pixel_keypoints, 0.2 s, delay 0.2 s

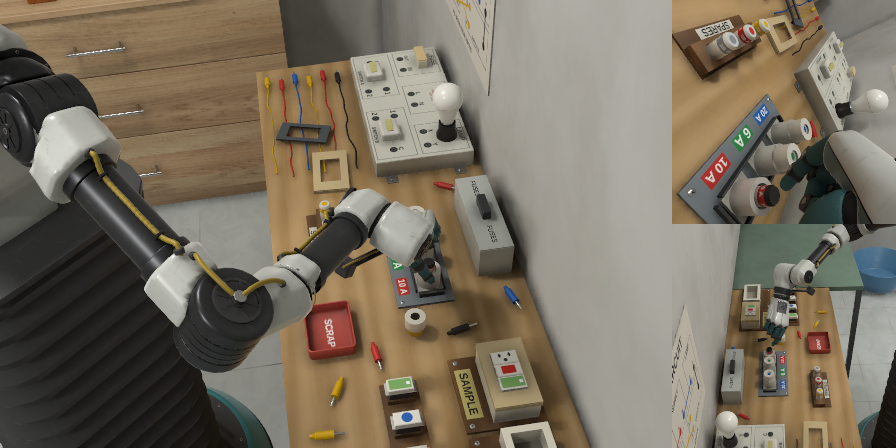R 145 65 1348, 44 58 68, -21 -67 71, 29, tips 15 16 125, 15 77 126, 6 43 74, -10 40 66, -21 39 59. Base. Camera 1093, -7 -71 -70

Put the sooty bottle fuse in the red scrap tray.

R551485521594555515586522517t500500500m500500500r500500500l500500500 B500500500
